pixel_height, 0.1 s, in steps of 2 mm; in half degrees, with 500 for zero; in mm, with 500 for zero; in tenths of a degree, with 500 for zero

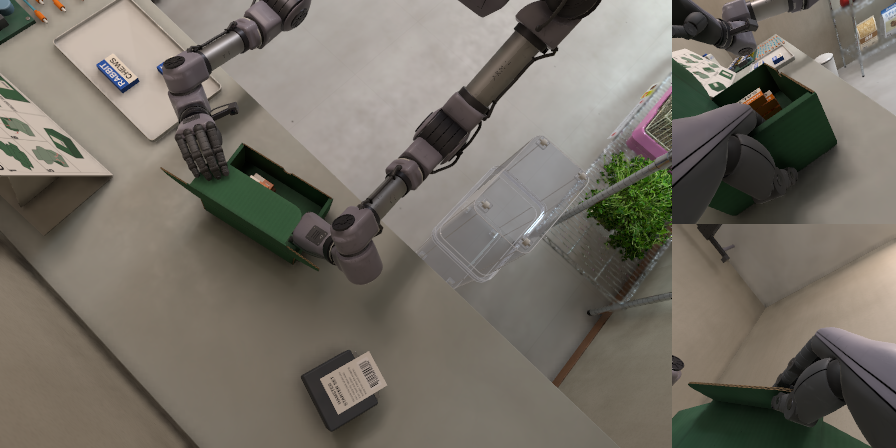R -98 879 372, 40 10 -91, -7 -99 -13, 0, tips 14 37 124, 20 48 125, 5 51 125, -11 53 122, -29 53 111. L 91 1094 323, -1 99 16, 79 11 -60, 3, tips 17 -39 122, 21 -58 125, 5 -56 124, -12 -55 121, -30 -57 109. Base. Camera 1961, 13 95 30, 99 -13 0

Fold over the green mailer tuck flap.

R222175531493499503500t505531485i499483492m500491496r501490496l502491497 L313231431500500499497t503477489i499513495m500510495r501503499l499500500 B500500500
